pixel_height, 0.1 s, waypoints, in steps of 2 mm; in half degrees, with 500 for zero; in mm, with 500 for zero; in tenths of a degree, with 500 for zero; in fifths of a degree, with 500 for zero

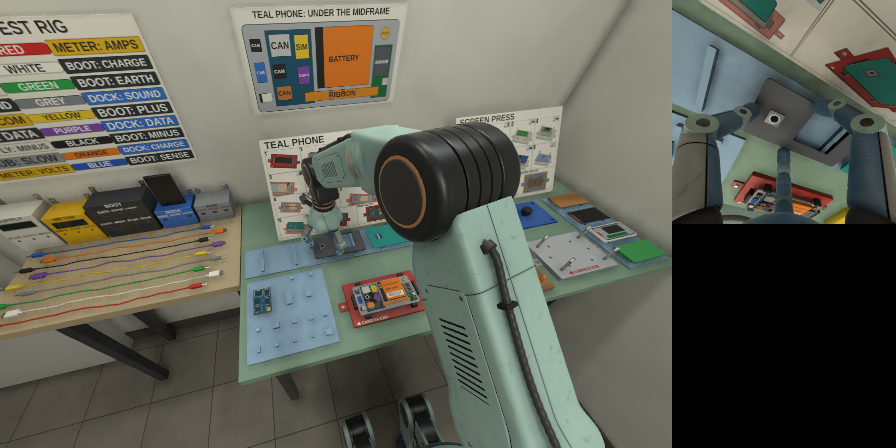R -29 566 475, 2 100 0, 97 -1 24, 72, tips 0 -39 146, 40 23 147, -41 23 147. Base. Head -14 46. Camera 1396, 0 72 70, 100 0 0

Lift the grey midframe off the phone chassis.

R325242414499500500504t500497500i503502500m497502500 B500500500 E496501
